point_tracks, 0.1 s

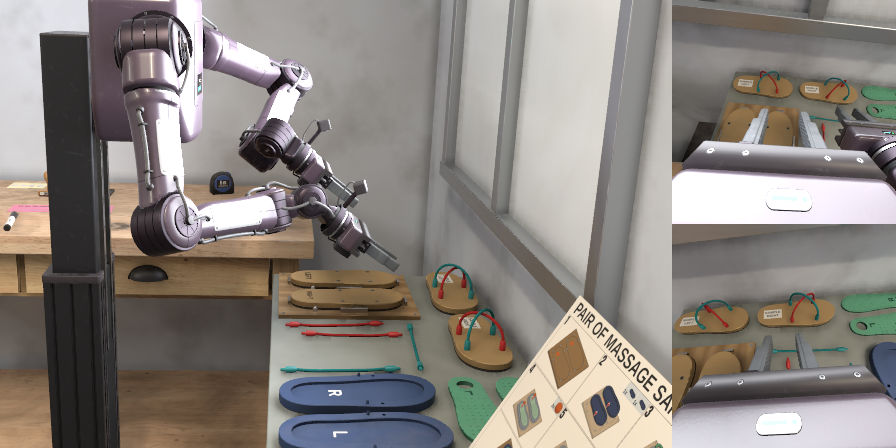R 110 75 1616, 80 57 21, 6 26 -96, 32. L 32 -57 1739, 77 60 23, 8 27 -96, 44. Base. Camera 657, 4 -96 -26
0: (342.5, 226.4, 1.592)
1: (388.2, 256.3, 1.641)
2: (391.5, 264.3, 1.591)
10: (306.4, 162.8, 1.711)
11: (351.0, 200.4, 1.708)
12: (348.2, 193.3, 1.770)
base: (0.000, 0.000, 0.000)

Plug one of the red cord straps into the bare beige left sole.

0: (342.1, 235.9, 1.596)
1: (387.8, 265.5, 1.646)
2: (391.0, 273.8, 1.595)
10: (305.9, 171.6, 1.716)
11: (350.4, 209.1, 1.713)
12: (347.6, 201.7, 1.774)
